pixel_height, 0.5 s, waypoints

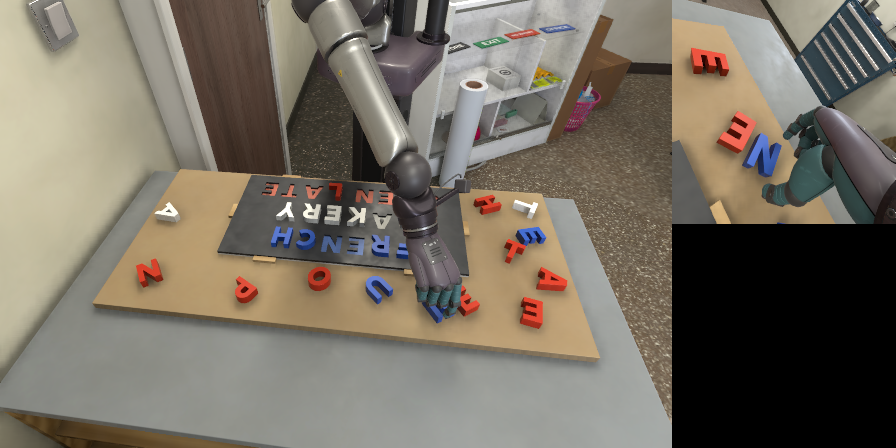R 171 616 418, -1 100 0, 42 0 -91, 44, tips 15 6 125, 15 87 126, 6 44 74, -10 40 66, -21 39 60. Base. Camera 682, -1 71 70, 100 2 0

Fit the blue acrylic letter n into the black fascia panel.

R435299061500497500500t500500500m500500500r500500500l500500500 B500500500
